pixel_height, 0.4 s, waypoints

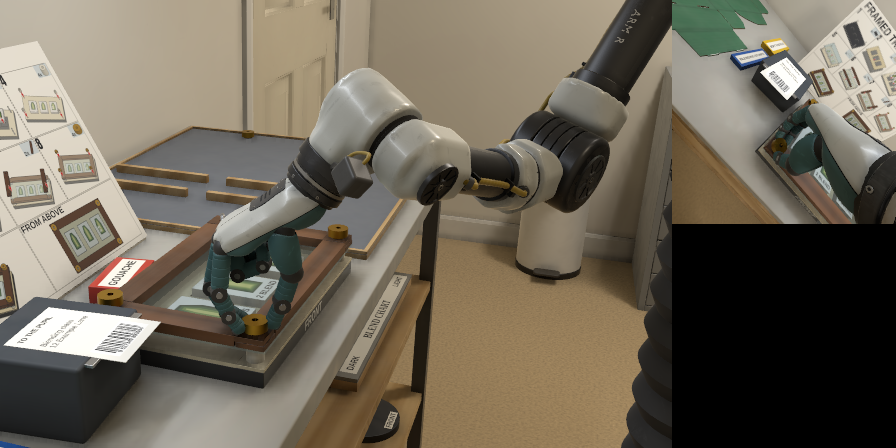R -67 366 709, 1 100 -1, -100 1 -2, 16, tips 13 30 124, 24 62 125, 6 61 125, -10 41 57, -22 41 51. Base. Camera 434, 1 35 94, 100 -3 0

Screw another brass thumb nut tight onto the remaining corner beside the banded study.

R253316069501607500485t507528489i498487496m500489495r500501499l500500500 B500500500
